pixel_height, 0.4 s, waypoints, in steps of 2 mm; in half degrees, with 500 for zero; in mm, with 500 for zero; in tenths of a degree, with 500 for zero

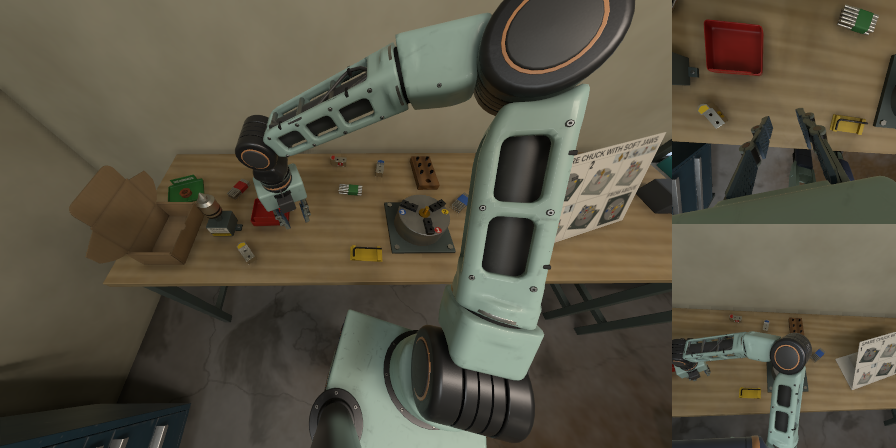R -113 516 355, 5 99 14, 93 -10 36, 44. Base. Camera 1517, 0 84 55, 100 0 0

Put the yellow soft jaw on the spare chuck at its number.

R242235477487469502500
